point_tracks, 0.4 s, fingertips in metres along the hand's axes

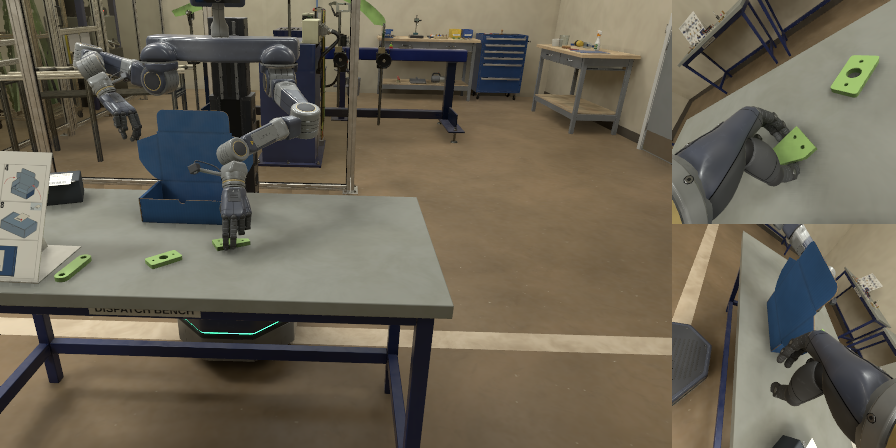R -665 -283 1657, 0 92 39, 85 20 -48, 31, tips 15 24 125, 24 70 126, 6 70 125, -10 40 66, -21 39 59. L -284 42 1363, -9 92 38, -24 -39 89, 47, tips 15 -15 124, 23 -78 126, 7 -75 126, -10 -40 66, -21 -39 59. Base. Camera 601, 2 -92 -40
0: (122.3, 97.0, 1.610)
1: (123.1, 133.9, 1.669)
2: (133.6, 135.8, 1.644)
3 thumb: (0.015, 0.024, 0.125)
4 index: (0.024, 0.070, 0.126)
5 middle: (0.006, 0.070, 0.125)
6 ring: (-0.010, 0.040, 0.066)
7 little: (-0.021, 0.039, 0.059)
10: (228.2, 196.3, 1.317)
11: (227.2, 233.7, 1.393)
12: (228.6, 244.3, 1.333)
13 thumb: (0.015, -0.015, 0.124)
14 index: (0.023, -0.078, 0.126)
15 middle: (0.007, -0.075, 0.126)
16 ring: (-0.010, -0.040, 0.066)
17 little: (-0.021, -0.039, 0.059)
base: (0.000, 0.000, 0.000)

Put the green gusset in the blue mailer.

0: (122.4, 96.9, 1.610)
1: (123.2, 133.9, 1.669)
2: (133.7, 135.8, 1.645)
3 thumb: (0.015, 0.023, 0.124)
4 index: (0.023, 0.070, 0.126)
6 ring: (-0.010, 0.041, 0.067)
10: (228.3, 196.2, 1.317)
11: (227.4, 235.3, 1.383)
12: (228.4, 242.4, 1.343)
13 thumb: (0.014, -0.017, 0.124)
14 index: (0.023, -0.069, 0.126)
15 middle: (0.006, -0.065, 0.126)
